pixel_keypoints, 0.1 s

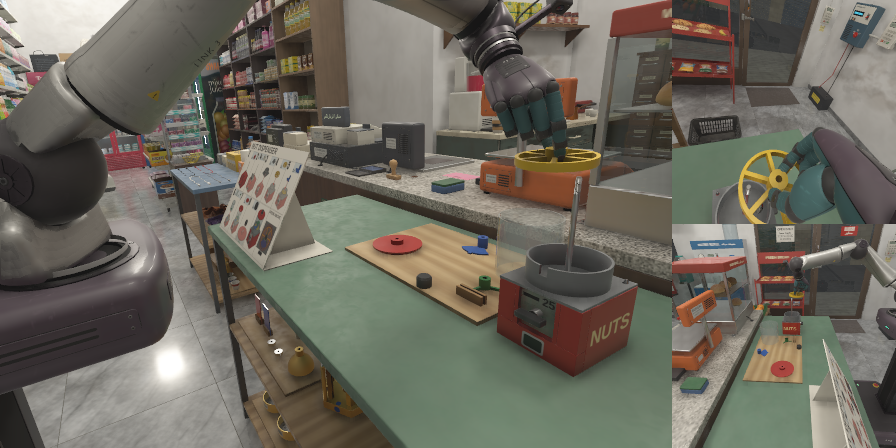R 290 -103 526, 42 88 22, -17 31 -93, 11, tips 16 29 124, 16 64 126, 6 45 63, -10 43 56, -22 42 51. Base. Camera 391, -7 -95 -31

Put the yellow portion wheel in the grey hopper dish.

R713265511739392499745394518t501514496i502486495m500500500r500500500l501499501 B500500500
